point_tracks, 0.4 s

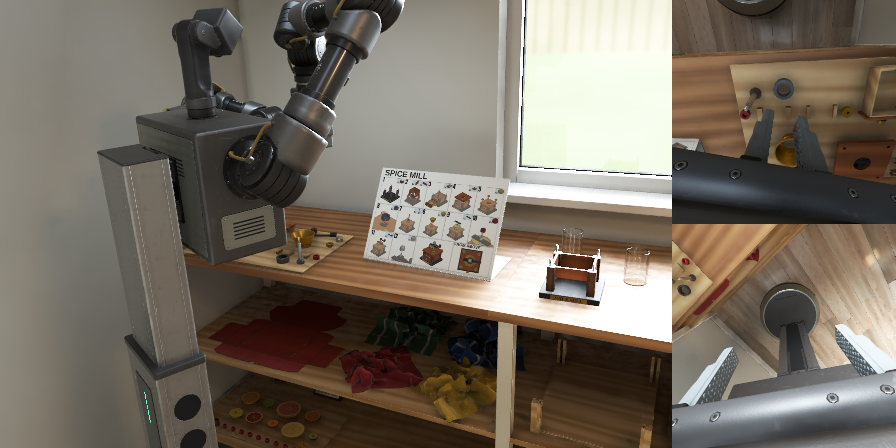R -53 -204 1483, 6 94 32, 57 23 -79, 110. L -185 -37 1921, 6 94 32, -71 -19 68, 24. Base. Camera 755, -6 -94 -33
0: (309.1, 87.4, 1.445)
1: (298.8, 134.9, 1.535)
2: (328.2, 141.6, 1.432)
10: (272.0, 173.6, 1.882)
11: (271.2, 209.8, 1.936)
12: (280.2, 212.3, 1.906)
base: (0.000, 0.000, 0.000)

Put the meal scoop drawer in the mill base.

0: (309.8, 87.5, 1.444)
1: (299.4, 134.9, 1.534)
2: (328.8, 141.7, 1.432)
10: (272.4, 173.7, 1.882)
11: (271.6, 209.9, 1.936)
12: (280.5, 212.4, 1.906)
base: (-0.018, -0.001, 0.076)
